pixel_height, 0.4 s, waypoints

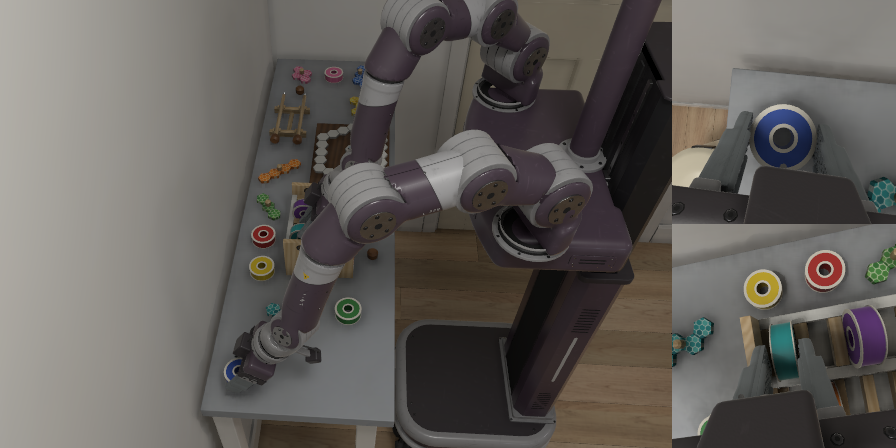R -65 981 857, -49 87 3, 7 1 100, 27. L -185 1054 565, -52 85 9, 15 -1 99, 55. Base. Camera 1106, 0 75 66, 100 0 0

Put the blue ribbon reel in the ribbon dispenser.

R326205173486494498500 L263327097509529514490 B500500500
